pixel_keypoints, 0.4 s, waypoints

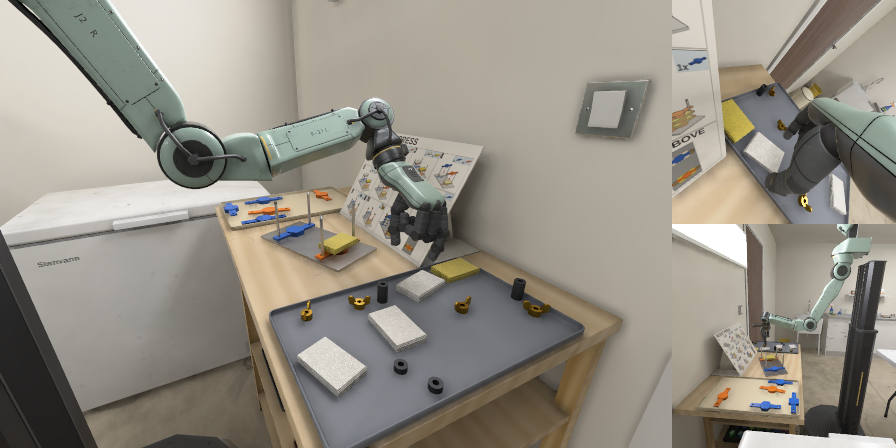R 157 41 640, -6 95 32, 67 27 -69, 45, tips 19 12 149, 19 100 150, 8 53 90, -13 48 80. Base. Camera 373, -2 -93 -37

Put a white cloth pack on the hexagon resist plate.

R596485472577561485605580481t500500500i500500500m500500500r500500500 B500500500
